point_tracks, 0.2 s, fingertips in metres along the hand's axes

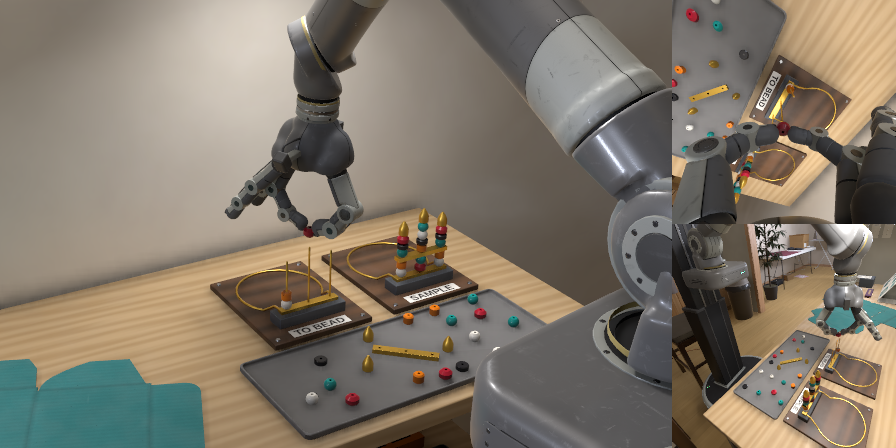R -39 8 1469, -7 89 44, -85 -29 44, 10, tips 0 -19 158, 30 116 164, 0 15 160, -30 116 164. Camera 782, 3 -91 -42
0: (313.6, 152.2, 1.416)
1: (317.0, 231.3, 1.462)
2: (299.7, 225.3, 1.476)
3 thumb: (0.000, -0.019, 0.158)
4 index: (0.030, 0.116, 0.164)
5 middle: (0.000, 0.015, 0.160)
6 ring: (-0.030, 0.116, 0.164)

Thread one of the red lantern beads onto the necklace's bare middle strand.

0: (313.5, 154.0, 1.417)
1: (315.8, 232.6, 1.464)
2: (300.6, 227.3, 1.476)
3 thumb: (0.000, -0.017, 0.157)
4 index: (0.030, 0.115, 0.165)
5 middle: (0.000, 0.012, 0.159)
6 ring: (-0.030, 0.115, 0.165)
